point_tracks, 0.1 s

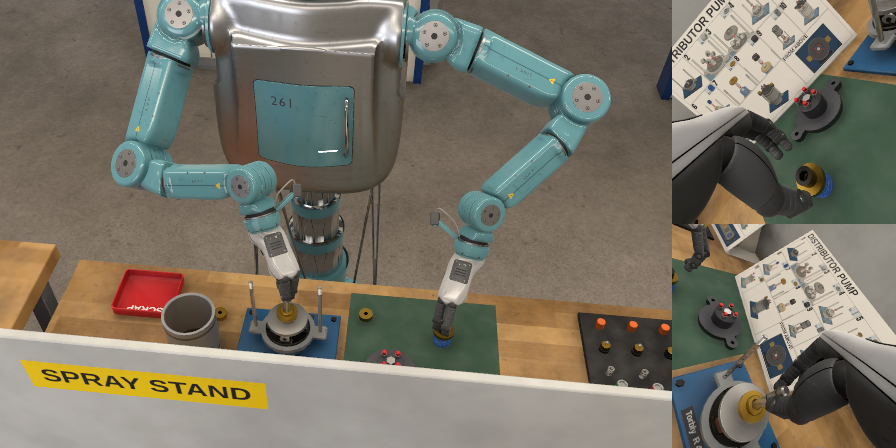R -94 127 1322, 0 70 71, 40 65 -64, 1, tips 15 35 125, 16 58 126, 6 43 74. L 218 178 1377, 0 70 71, 36 -67 65, 52, tips 15 -13 124, 24 -80 125, 6 -80 125. Base. Camera 1190, 1 -70 -71
0: (281.7, 247.0, 1.237)
1: (282.9, 286.4, 1.329)
2: (286.9, 294.5, 1.315)
3: (0.015, 0.035, 0.125)
4: (0.016, 0.058, 0.126)
5: (0.006, 0.043, 0.074)
10: (453.4, 274.2, 1.292)
11: (450.6, 300.3, 1.401)
12: (441.2, 327.8, 1.354)
13: (0.015, -0.013, 0.124)
14: (0.024, -0.080, 0.125)
15: (0.006, -0.080, 0.125)
base: (0.000, 0.000, 0.000)

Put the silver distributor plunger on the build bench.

0: (281.8, 247.1, 1.237)
1: (283.0, 286.6, 1.329)
2: (286.8, 294.3, 1.316)
3: (0.016, 0.041, 0.123)
4: (0.017, 0.050, 0.123)
5: (0.006, 0.043, 0.072)
10: (453.4, 274.2, 1.292)
11: (450.6, 300.3, 1.401)
12: (441.2, 327.9, 1.354)
